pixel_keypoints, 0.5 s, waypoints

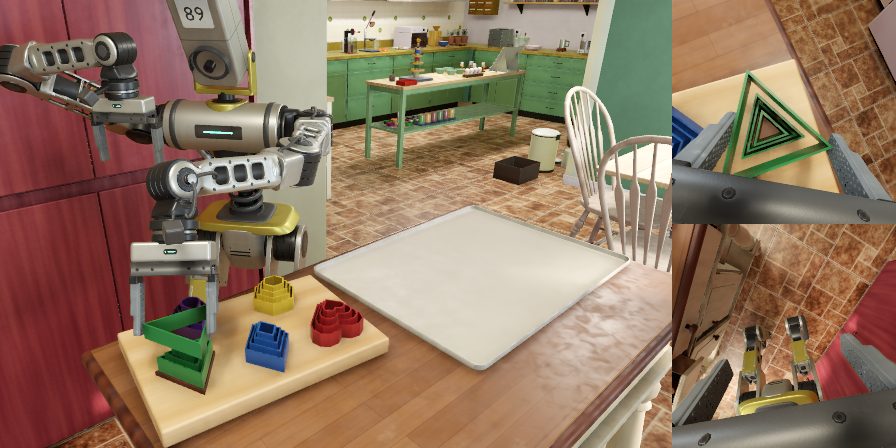R -421 -140 1053, -1 92 40, -99 -7 14, 110. L -231 146 735, 2 100 -4, -100 2 -6, 91. Base. Camera 546, 1 -92 -40

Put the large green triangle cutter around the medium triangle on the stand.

R287309499 L341548511305673511378669511 B500500500
